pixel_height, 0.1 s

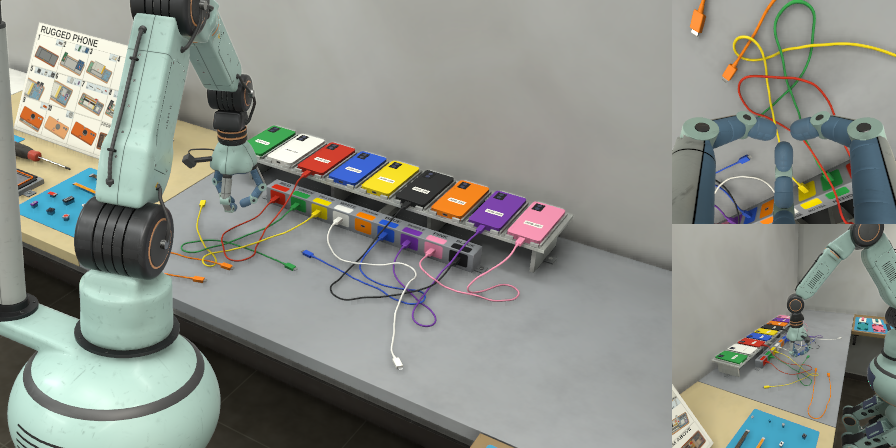R -211 928 1568, -1 100 -7, 24 7 97, 16, tips 0 -16 132, 14 8 133, -14 8 133. Base. Camera 1019, 0 53 85, 100 0 0

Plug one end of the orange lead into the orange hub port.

R206211085502487501499t500500501i500500500m500500500 B500500500
